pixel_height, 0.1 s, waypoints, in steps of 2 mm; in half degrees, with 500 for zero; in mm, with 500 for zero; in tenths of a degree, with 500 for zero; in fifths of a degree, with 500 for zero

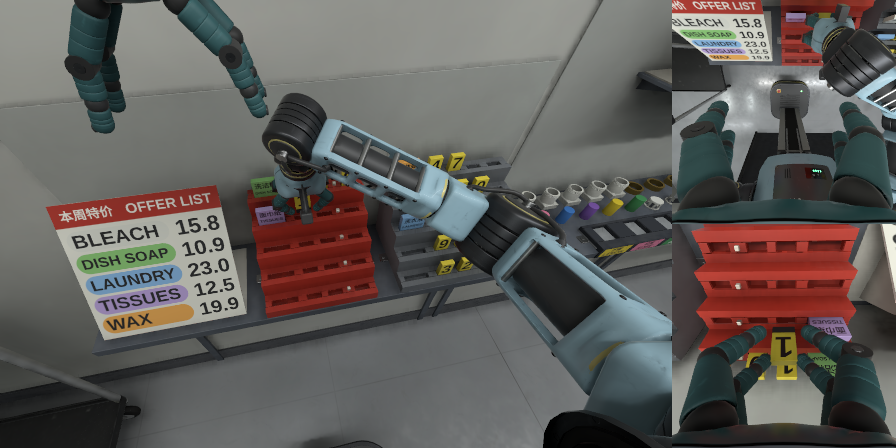R -66 409 422, -6 92 38, -98 1 -20, 35, tips 19 -26 131, 19 25 131, -19 21 132, -19 -22 132. L -140 130 265, 0 100 0, 98 0 20, 112, tips 19 66 131, 19 -66 131, -19 -66 131, -19 66 131. Base. Head -11 49. Camera 1449, 0 75 66, 100 0 0

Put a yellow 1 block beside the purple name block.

R300205507500501501499t500500500i500500500m500487496r500514496 L184100660 B500500500 E500499
